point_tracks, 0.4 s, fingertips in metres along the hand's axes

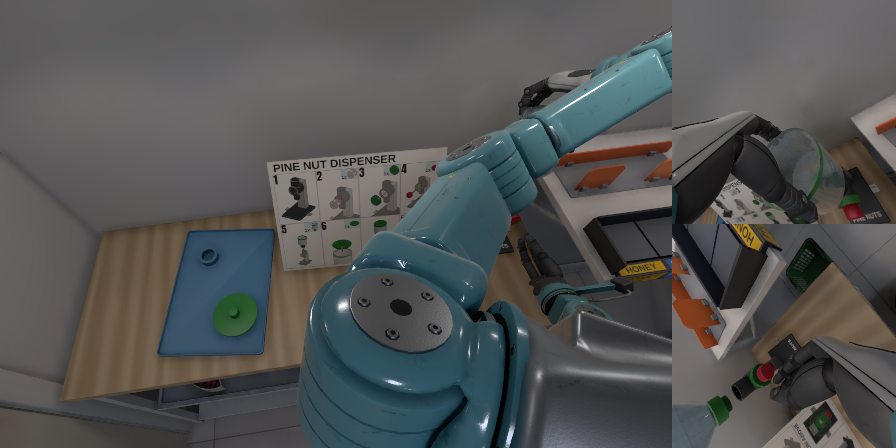R 399 36 736, -18 -86 48, 32 41 86, 5, tips 15 37 125, 21 57 126, 4 56 125. L 395 -183 661, 2 55 84, 38 77 -51, 96, tips 15 11 123, 21 -104 124, 4 -101 126. Base. Camera 836, -3 -55 -84
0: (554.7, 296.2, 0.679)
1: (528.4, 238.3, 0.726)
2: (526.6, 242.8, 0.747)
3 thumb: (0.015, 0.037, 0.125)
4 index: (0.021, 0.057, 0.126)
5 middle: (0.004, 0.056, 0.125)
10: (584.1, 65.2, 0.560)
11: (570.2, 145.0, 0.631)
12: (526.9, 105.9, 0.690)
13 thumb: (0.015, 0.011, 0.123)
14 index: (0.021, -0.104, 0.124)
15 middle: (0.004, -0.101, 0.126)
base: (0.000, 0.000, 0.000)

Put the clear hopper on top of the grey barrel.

0: (554.7, 296.3, 0.679)
1: (528.3, 238.5, 0.726)
2: (526.6, 242.9, 0.747)
5 middle: (0.004, 0.057, 0.125)
10: (587.7, 76.5, 0.559)
11: (567.3, 150.5, 0.641)
12: (530.9, 112.2, 0.688)
13 thumb: (0.014, -0.005, 0.126)
14 index: (0.021, -0.098, 0.126)
15 middle: (0.004, -0.091, 0.126)
